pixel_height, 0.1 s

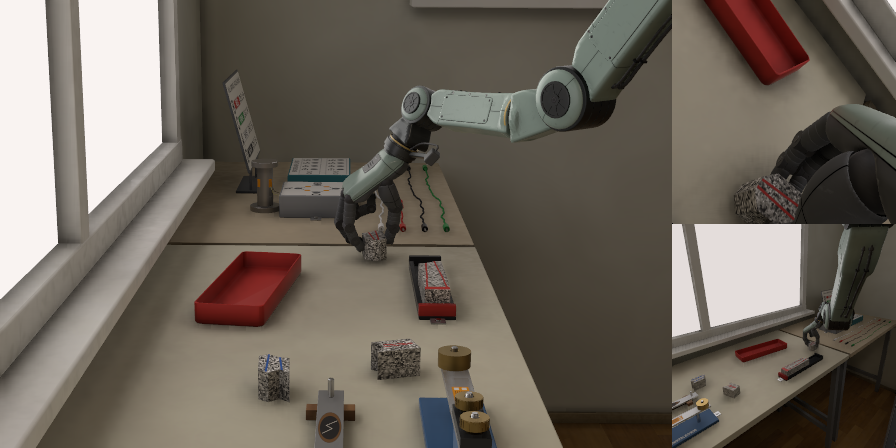R 72 503 2030, 12 98 18, -99 14 -8, 36, tips 20 28 148, 31 83 150, 8 83 150, -13 49 74. Base. Camera 544, 0 23 97, 100 -1 0

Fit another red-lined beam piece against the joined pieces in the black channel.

R372223067500500500486t501517496i499491498m500491497r500501497 B500500500
